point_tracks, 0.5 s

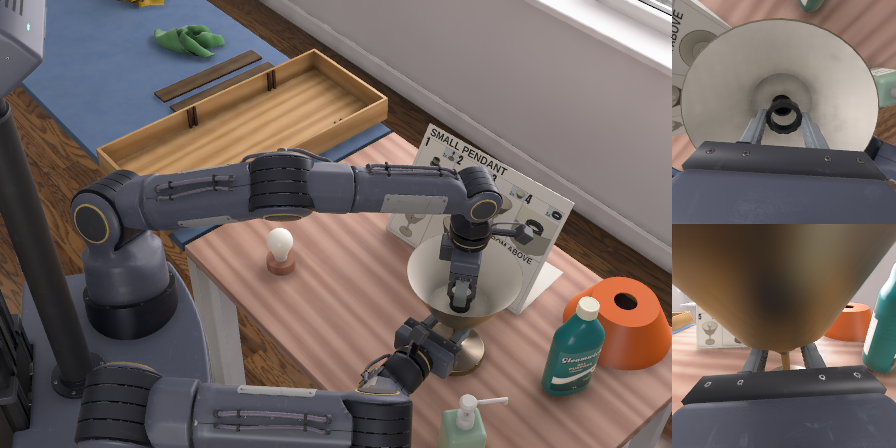R 221 168 1571, 64 -52 57, 77 45 -46, 44. L 220 112 1512, 0 71 70, -21 69 -70, 48. Base. Camera 1323, 0 -71 -70
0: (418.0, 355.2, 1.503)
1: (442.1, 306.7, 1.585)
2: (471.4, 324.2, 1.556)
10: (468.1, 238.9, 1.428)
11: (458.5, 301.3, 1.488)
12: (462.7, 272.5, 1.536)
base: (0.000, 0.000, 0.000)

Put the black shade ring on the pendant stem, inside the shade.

0: (418.0, 354.8, 1.503)
1: (444.3, 307.7, 1.584)
2: (469.1, 322.5, 1.559)
10: (466.8, 243.0, 1.437)
11: (457.7, 302.8, 1.501)
12: (461.4, 278.1, 1.542)
